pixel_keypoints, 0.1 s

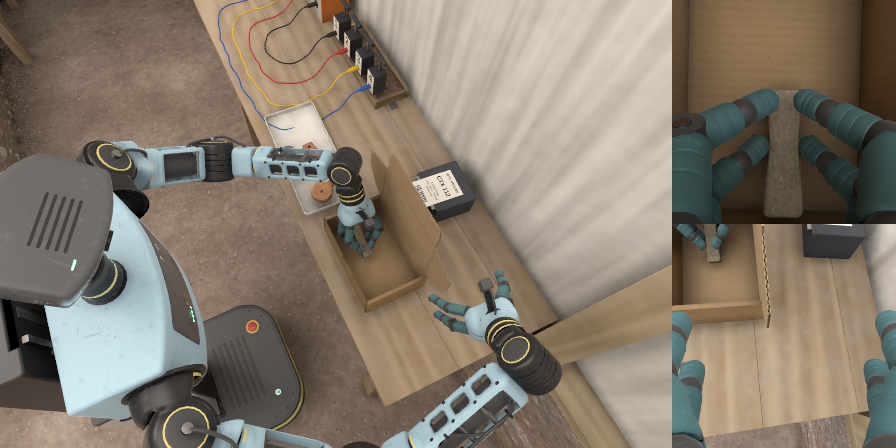R 252 135 870, -11 -29 95, 94 -34 0, 112, tips 19 -66 131, 19 66 131, -19 66 131, -19 -66 131. L 68 43 1137, 22 76 62, -90 40 -17, 8, tips 19 13 129, 19 -11 128, -19 -18 131, -19 18 131. Base. Camera 1101, -1 -41 -91

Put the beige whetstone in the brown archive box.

R660653500m500500500 L517473514517534512534522515t500510502i500488503m500495501r500505501 B500500500
